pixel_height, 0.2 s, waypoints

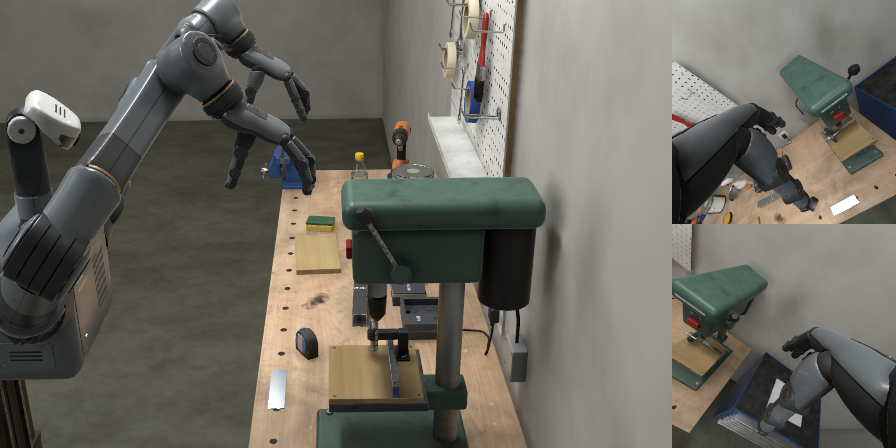R -109 479 1244, 0 100 0, 100 0 1, 96, tips 17 -13 122, 29 106 124, 6 107 125, -18 107 121. L -129 490 1649, 0 100 0, -100 0 -1, 96, tips 17 13 122, 29 -106 123, 6 -107 125, -18 -107 121. Camera 1221, 0 41 91, 100 1 0

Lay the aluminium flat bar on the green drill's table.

Lm500502500
